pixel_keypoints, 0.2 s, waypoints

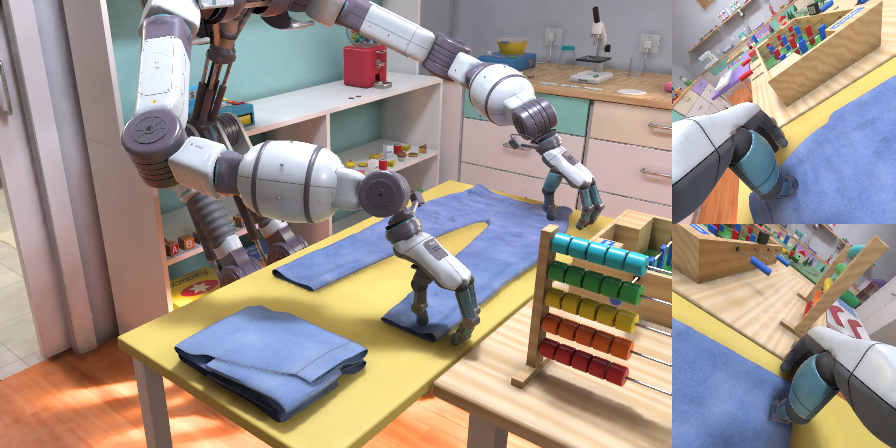R 185 175 1160, 0 92 39, 75 25 -61, 55, tips 21 20 153, 29 95 154, 6 96 154. L 557 -15 1592, 2 92 39, -76 -24 61, 54, tips 22 -21 153, 30 -95 154, 6 -96 154. Base. Camera 635, -2 -92 -39

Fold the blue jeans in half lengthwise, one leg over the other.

R606557503586639501619658504t500505500i500496500m500496500 L733421501713486500740495503t500496500i500504500m500504500 B500500500
